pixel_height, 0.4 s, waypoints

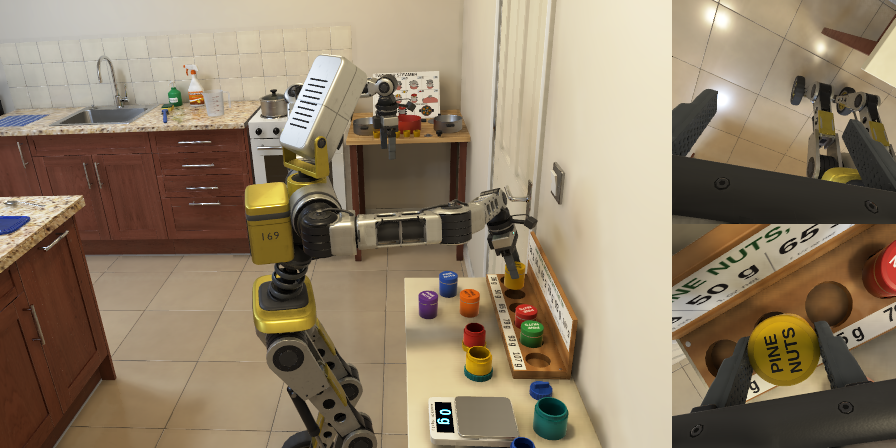R 451 807 1442, 32 94 -14, -37 -1 -93, 52. L 136 569 1845, 0 100 0, 14 0 -99, 110. Base. Camera 920, -2 41 91, 100 6 0

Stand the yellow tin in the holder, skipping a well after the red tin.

R515275081500500499490 L387149351 B500500500
